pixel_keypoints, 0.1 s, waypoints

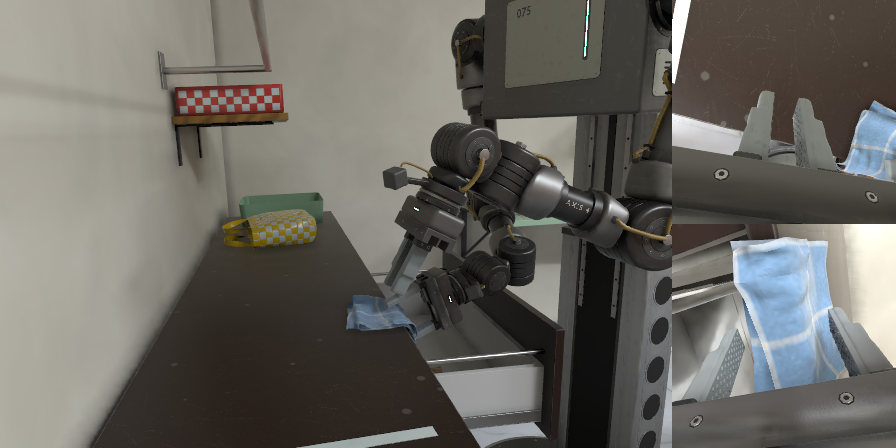R 121 187 914, -88 42 -21, -37 -90 -23, 72. L 88 84 676, -43 89 13, -21 -23 95, 18. Base. Camera 1162, -4 -98 -20

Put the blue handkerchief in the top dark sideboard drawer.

R611598498568672499550608497 L597473502555578501563591501 B500500500
